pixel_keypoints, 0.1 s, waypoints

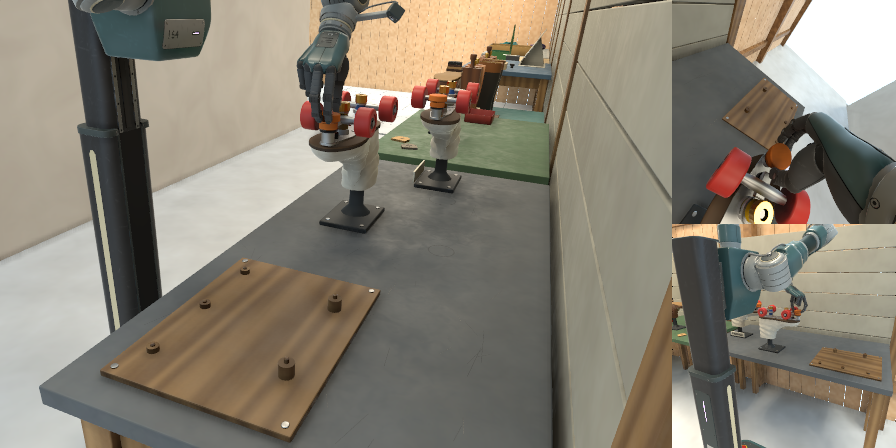R -12 -200 904, -4 91 40, -33 37 -87, 39, tips 15 20 124, 24 74 126, 6 73 125, -10 43 56, -22 42 51. Base. Camera 1199, 5 -92 -40

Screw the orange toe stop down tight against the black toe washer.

R495225500494326504492337495t500496500i500504500m500504500r500499501l500500500 B499499500
